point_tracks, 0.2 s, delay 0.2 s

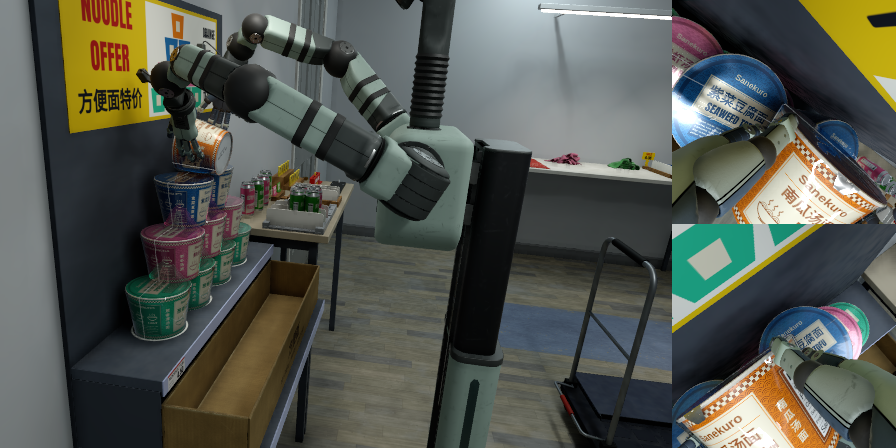R -318 -264 1216, -27 78 -56, -18 53 83, 34, tips 57 74 72, 28 118 85, 5 123 92, -17 111 91. L -338 -238 1163, 13 -23 96, 17 -95 -25, 33, tips 58 -73 72, 28 -115 87, 5 -123 91, -18 -112 92. Base. Camera 773, 7 -95 -29
0: (226.6, 86.9, 1.283)
1: (207.1, 109.4, 1.194)
2: (207.9, 124.6, 1.238)
3: (0.057, 0.074, 0.072)
4: (0.028, 0.118, 0.085)
5: (0.005, 0.123, 0.092)
6: (-0.017, 0.111, 0.091)
10: (170.6, 125.3, 1.047)
11: (194.6, 112.1, 1.156)
12: (192.5, 134.4, 1.169)
13: (0.058, -0.073, 0.072)
14: (0.028, -0.115, 0.087)
15: (0.005, -0.123, 0.091)
16: (-0.018, -0.112, 0.092)
base: (0.000, 0.000, 0.000)

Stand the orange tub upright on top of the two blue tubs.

0: (225.9, 83.3, 1.278)
1: (206.4, 107.9, 1.195)
2: (206.8, 118.0, 1.224)
3: (0.053, 0.077, 0.071)
4: (0.028, 0.118, 0.084)
5: (0.004, 0.117, 0.097)
6: (-0.017, 0.107, 0.095)
10: (171.1, 120.3, 1.047)
11: (194.8, 110.8, 1.157)
12: (193.4, 125.3, 1.167)
13: (0.052, -0.078, 0.071)
14: (0.027, -0.111, 0.090)
15: (0.005, -0.118, 0.095)
16: (-0.018, -0.110, 0.093)
